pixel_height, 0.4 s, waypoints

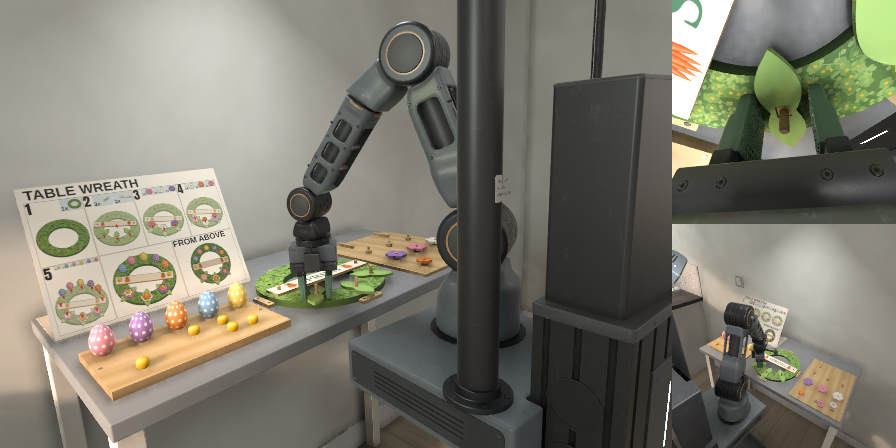R -60 329 897, 1 100 0, 100 -1 -2, 42. Base. Camera 347, -1 21 98, 100 6 0

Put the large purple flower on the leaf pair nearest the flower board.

R315280039500500500501
